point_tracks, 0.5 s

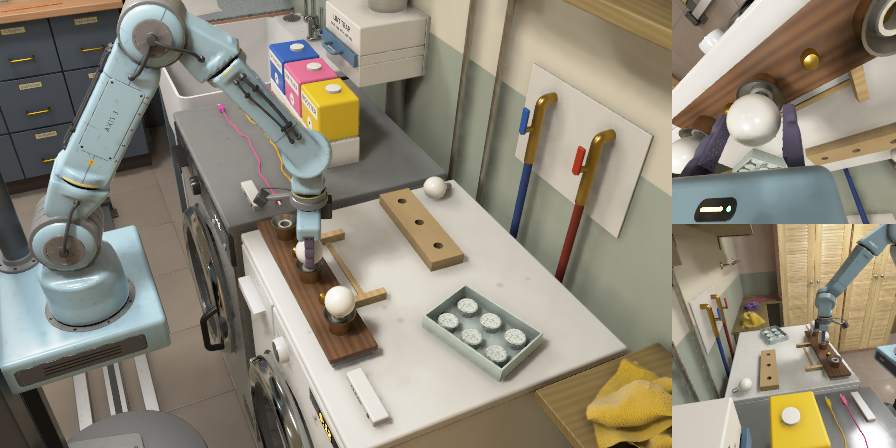R -51 29 1238, 0 79 61, -3 -61 79, 61. Base. Camera 883, 0 -79 -61
0: (307.6, 186.9, 1.166)
1: (308.9, 251.5, 1.206)
2: (309.1, 225.5, 1.271)
base: (0.000, 0.000, 0.000)

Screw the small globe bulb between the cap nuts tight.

0: (292.3, 193.1, 1.150)
1: (313.9, 249.8, 1.211)
2: (276.1, 238.8, 1.237)
